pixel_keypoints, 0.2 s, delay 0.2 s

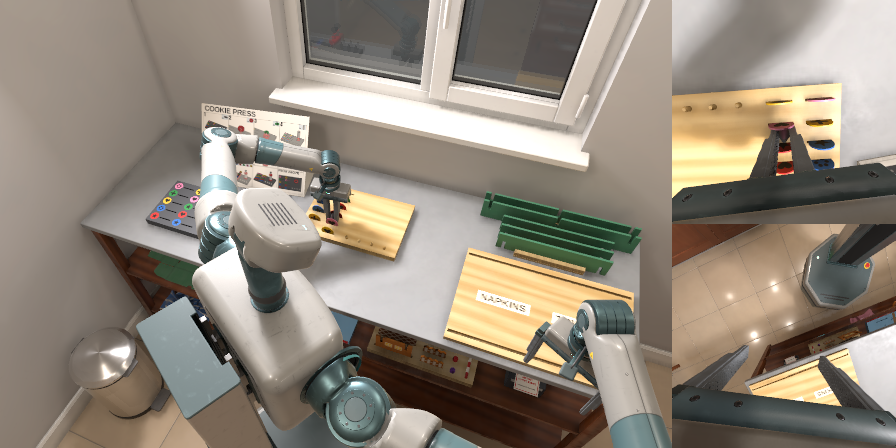R 460 328 1002, 4 64 77, -60 -60 53, 128. L -12 -22 1705, 4 64 77, -95 -21 22, 19. Base. Camera 1330, -4 -64 -77

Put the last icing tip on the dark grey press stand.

R738696500 L475442478475477477481478480 B500500500
